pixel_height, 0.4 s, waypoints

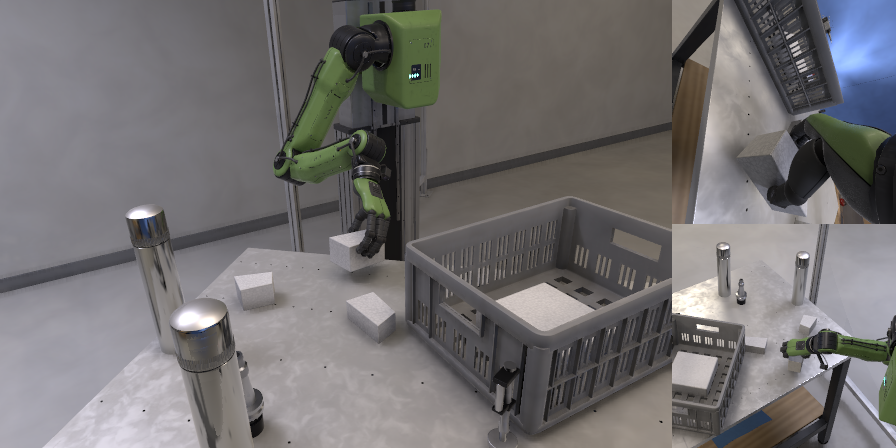R 23 456 917, -46 86 -21, 48 4 -88, 55, tips 15 13 124, 21 83 125, 4 84 125, -13 84 122. Camera 529, -3 40 92, 100 7 0

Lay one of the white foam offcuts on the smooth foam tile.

R378221146498502499500t499500500i499500500m500501500r500500500
